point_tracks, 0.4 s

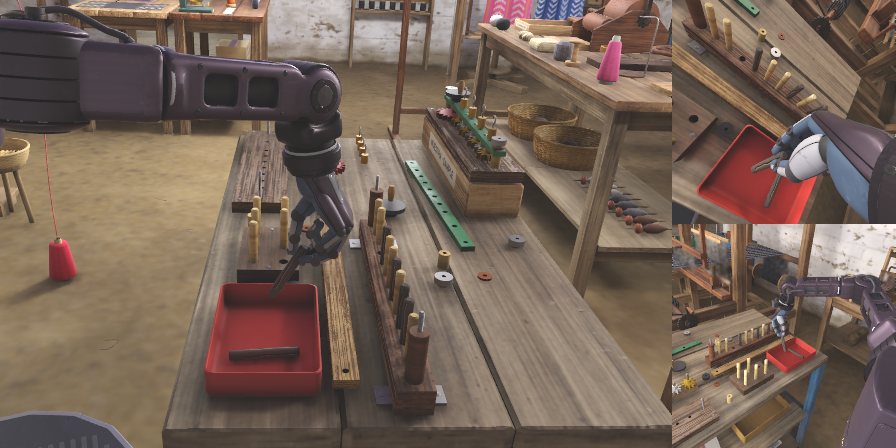R -42 33 767, -52 76 39, 85 47 21, 4, tips 13 30 104, 20 46 105, 5 46 105, -8 35 48, -18 34 43. Base. Camera 482, 5 -90 -43
0: (352.2, 172.8, 0.721)
1: (292.2, 245.6, 0.765)
2: (308.8, 254.5, 0.770)
3: (0.013, 0.030, 0.104)
4: (0.020, 0.046, 0.105)
5: (0.005, 0.046, 0.105)
6: (-0.008, 0.035, 0.048)
7: (-0.018, 0.034, 0.043)
base: (0.000, 0.000, 0.000)

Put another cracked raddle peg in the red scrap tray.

0: (348.0, 240.8, 0.684)
1: (268.3, 298.5, 0.722)
2: (280.9, 309.1, 0.728)
3: (0.014, 0.041, 0.100)
4: (0.019, 0.041, 0.103)
5: (0.004, 0.040, 0.102)
6: (-0.008, 0.035, 0.047)
7: (-0.018, 0.035, 0.043)
